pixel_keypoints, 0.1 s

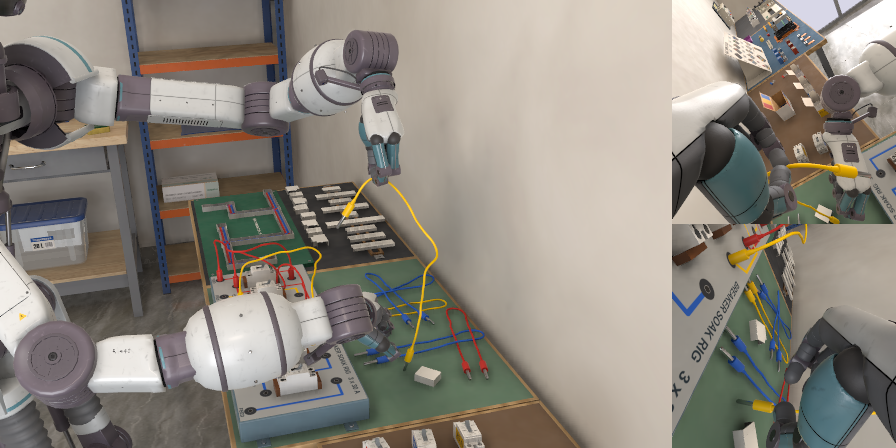R 109 228 1402, 61 59 53, -19 -55 82, 12, tips 24 36 133, 26 81 135, 8 55 93. L 81 -74 1332, 4 93 36, -24 -34 91, 0, tips 25 -49 133, 28 -63 134, 9 -56 78. Base. Camera 843, -4 -92 -38

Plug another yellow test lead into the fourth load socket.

R523631499564682501560668497t500500500i499500500m500500500 L541342500540435502544441498t503478487i505519486m500500501 B500500500
